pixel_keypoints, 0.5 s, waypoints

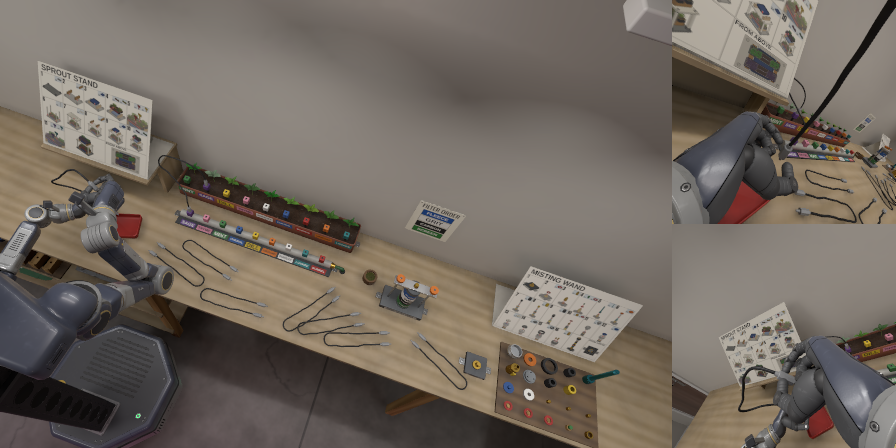R -708 -112 1163, -82 -29 49, 54 -68 50, 1, tips 18 35 106, 20 57 108, 7 45 63, -10 43 56, -22 42 51. L -793 -39 1451, 88 42 23, -30 85 -43, 18, tips 17 -24 107, 17 -70 108, 7 -44 74, -10 -41 66, -22 -39 60. Base. Camera 1471, 15 -51 -85

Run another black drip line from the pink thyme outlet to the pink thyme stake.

R279456500255443502259438498t502514492i502485490m500500500r500500500l500500500 L248460495280486499284477495t501495500i501507500m500500500r500500500l500500500 B500500500
